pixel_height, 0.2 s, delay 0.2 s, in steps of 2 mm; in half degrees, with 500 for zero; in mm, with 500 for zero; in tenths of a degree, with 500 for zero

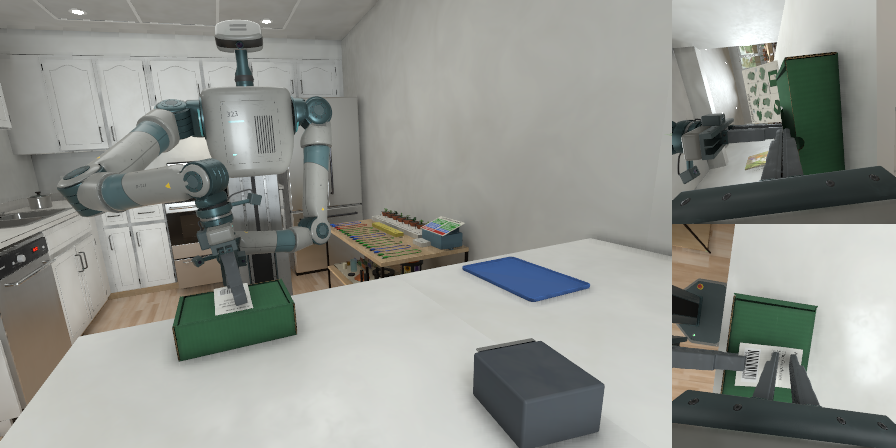R -225 301 691, 13 99 4, 33 -1 -94, 20. L -262 305 761, 33 15 -93, -4 99 14, 0. Base. Camera 1325, -1 22 98, 100 6 0

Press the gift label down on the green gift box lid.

R239299508500500500500 L232285510500500500499 B500500500
